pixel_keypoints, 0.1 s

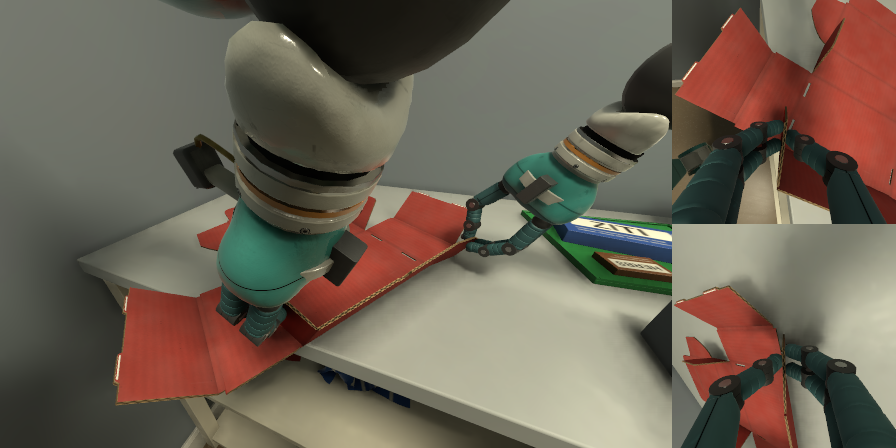R 223 23 358, -28 59 76, 44 78 -44, 0, tips 0 -9 146, 12 8 147, -12 8 147. L -58 71 218, -29 60 75, 51 -56 65, 0, tips 0 9 146, 12 -8 147, -12 -9 148. Base. Head 0 28. Camera 1064, 0 -88 -47

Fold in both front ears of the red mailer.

R713439501634514498641526504t500518489i500486493m500486493 L458495503t500477485i500517490m500519489 B500500500
